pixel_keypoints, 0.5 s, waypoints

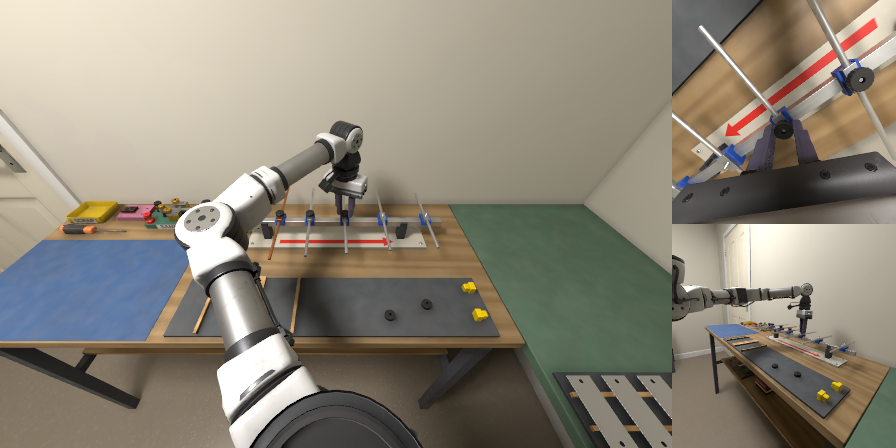R 27 -38 724, 2 75 67, -91 -26 32, 25. Base. Head 0 42. Camera 1367, 0 -74 -67

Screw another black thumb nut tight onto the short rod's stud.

R508427499517484494498476504 B500500500
